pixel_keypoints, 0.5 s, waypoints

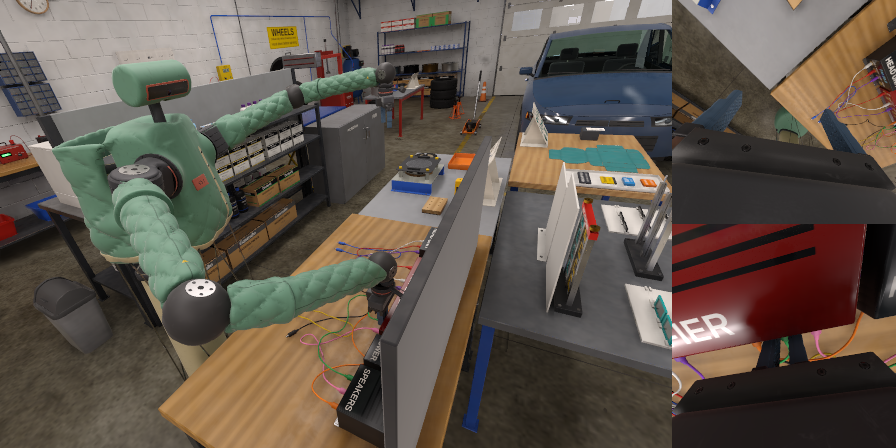R 147 301 1011, 9 86 50, -48 47 -74, 12. L 235 -475 1497, 9 87 49, 10 48 -87, 110. Base. Camera 814, -10 -87 -49

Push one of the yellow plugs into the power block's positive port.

R545596500548632504542648494 L548307500
